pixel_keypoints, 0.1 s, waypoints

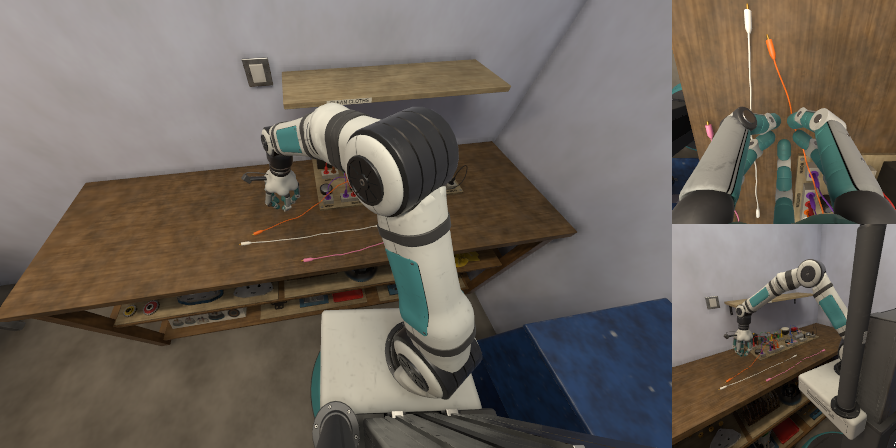R -186 -74 775, -16 56 82, 67 -55 50, 24, tips 0 -20 146, 19 -6 147, 11 16 147, -11 16 146, -19 -6 146. Base. Camera 723, 0 -58 -81

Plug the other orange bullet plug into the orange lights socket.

R419437490420478494434469492t500500500i500500500m500501500r500500500l500500500 B500501500
